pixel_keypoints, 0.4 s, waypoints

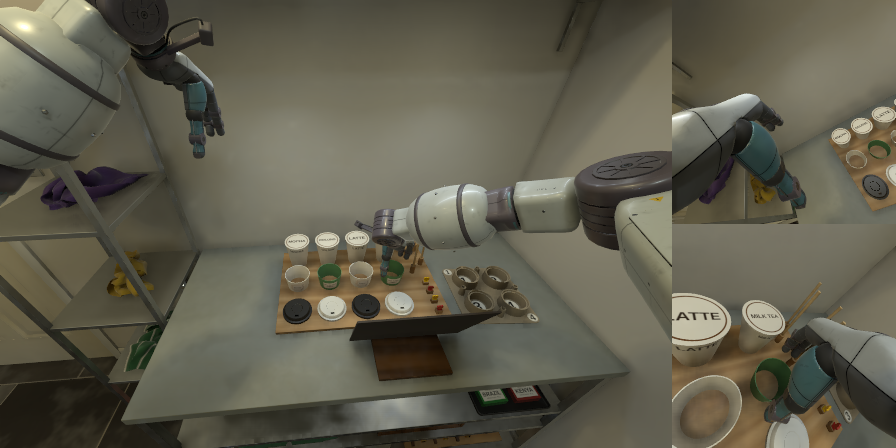R 204 134 926, 0 82 58, 68 -42 60, 103, tips 22 -3 153, 34 120 154, 9 121 154. L -277 -186 575, 0 81 58, 12 58 -81, 119, tips 22 14 152, 30 -130 154, 6 -130 154. Base. Camera 747, 0 -81 -58

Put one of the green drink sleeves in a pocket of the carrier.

R560518510546571513564546506t500506500i500493500m500493500 L355276500 B500500500
